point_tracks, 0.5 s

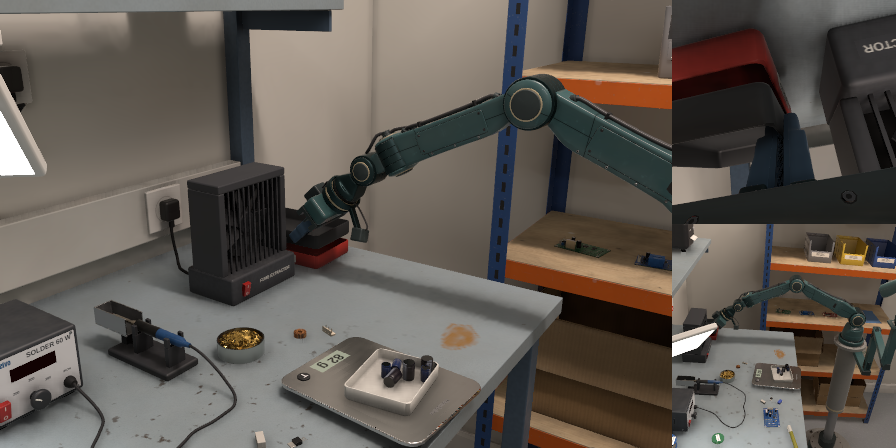R -74 20 1289, -60 53 59, -54 27 -79, 2. Camera 491, 0 -95 -32
0: (334.4, 199.3, 1.218)
1: (300.5, 231.9, 1.298)
2: (293.7, 235.1, 1.280)

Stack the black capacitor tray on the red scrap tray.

0: (333.3, 206.4, 1.222)
1: (303.3, 236.8, 1.311)
2: (289.8, 243.6, 1.276)
